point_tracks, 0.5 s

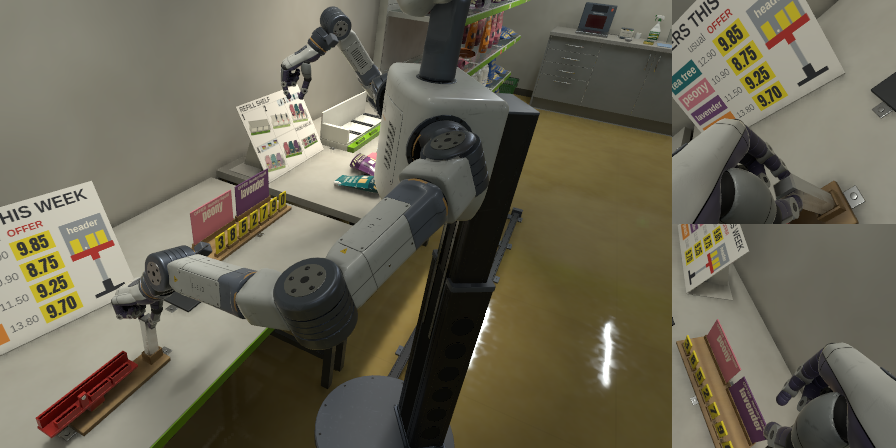R -119 -372 1349, -8 85 52, -99 -1 -14, 9, tips 15 30 125, 16 63 125, 6 44 74, -10 40 66, -21 39 59. L -394 200 976, -11 84 53, 88 33 -34, 3, tips 15 -33 124, 16 -59 125, 6 -44 72, -10 -40 63, -21 -39 57. Base. Camera 831, 8 -85 -52
0: (295.3, 50.1, 1.287)
1: (298.8, 93.8, 1.351)
2: (288.7, 93.4, 1.347)
3: (0.015, 0.030, 0.125)
4: (0.016, 0.063, 0.125)
5: (0.006, 0.044, 0.074)
6: (-0.010, 0.040, 0.066)
7: (-0.021, 0.039, 0.059)
10: (139.1, 273.9, 0.912)
11: (149.5, 321.3, 0.972)
12: (141.2, 316.8, 0.980)
13: (0.015, -0.033, 0.124)
14: (0.016, -0.059, 0.125)
15: (0.006, -0.044, 0.072)
16: (-0.010, -0.040, 0.063)
17: (-0.021, -0.039, 0.057)
base: (0.000, 0.000, 0.000)

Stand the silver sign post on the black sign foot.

0: (295.4, 50.0, 1.287)
1: (298.8, 93.8, 1.351)
2: (288.8, 93.4, 1.347)
3: (0.016, 0.030, 0.124)
4: (0.015, 0.064, 0.125)
7: (-0.022, 0.039, 0.060)
10: (146.8, 241.4, 0.929)
11: (156.0, 289.7, 0.990)
12: (148.9, 286.1, 0.996)
13: (0.016, -0.047, 0.120)
14: (0.018, -0.045, 0.120)
15: (0.006, -0.044, 0.067)
16: (-0.010, -0.040, 0.059)
17: (-0.021, -0.040, 0.053)
